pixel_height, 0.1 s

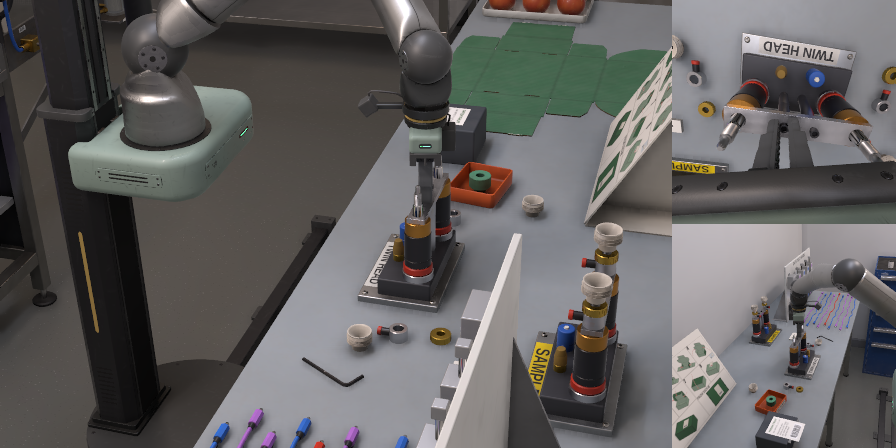R 107 833 1528, 0 100 0, 8 0 100, 9. Base. Camera 999, -2 50 87, 100 4 0

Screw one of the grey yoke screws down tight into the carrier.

R425191165499525501510 B500500500
